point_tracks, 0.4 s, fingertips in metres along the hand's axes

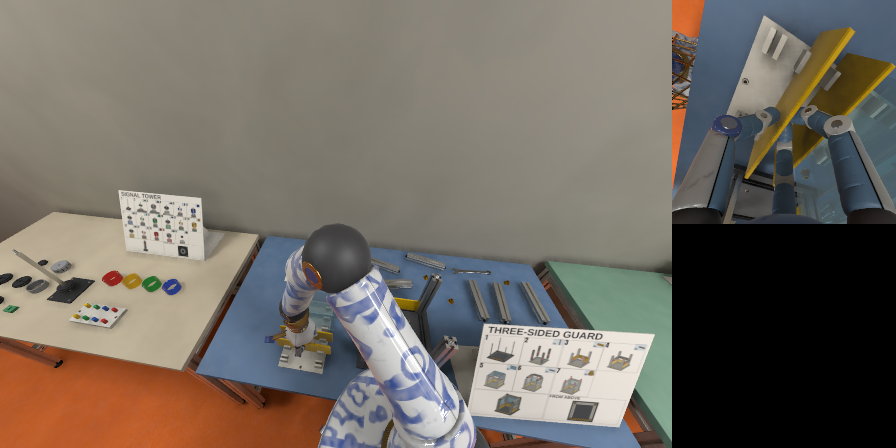R -108 394 745, 0 73 68, 15 -68 72, 8, tips 0 -14 147, 12 7 147, -7 5 147. Base. Camera 854, 0 -74 -67
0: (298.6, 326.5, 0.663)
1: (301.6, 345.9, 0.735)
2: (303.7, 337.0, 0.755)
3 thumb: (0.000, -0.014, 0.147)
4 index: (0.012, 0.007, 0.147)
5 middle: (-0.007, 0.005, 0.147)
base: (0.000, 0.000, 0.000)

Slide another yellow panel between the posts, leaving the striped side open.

0: (297.8, 323.6, 0.650)
1: (301.2, 342.3, 0.725)
2: (302.8, 335.9, 0.739)
3 thumb: (0.000, 0.001, 0.140)
4 index: (-0.004, -0.003, 0.137)
5 middle: (0.009, -0.005, 0.136)
